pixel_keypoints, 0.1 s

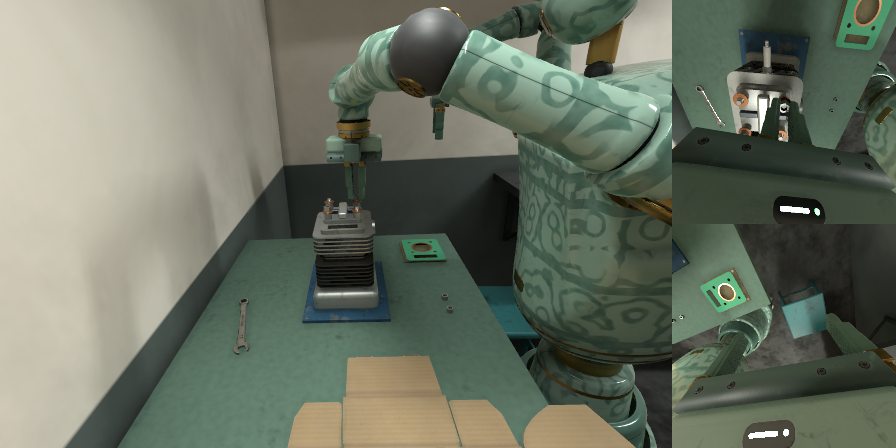R 297 -269 1029, 6 92 38, 19 -39 90, 110. L 44 -68 763, 6 92 39, 98 1 -19, 12. Base. Camera 458, -6 -92 -38

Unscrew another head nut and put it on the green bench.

R602296500 L517369499524451507515453491 B500500500
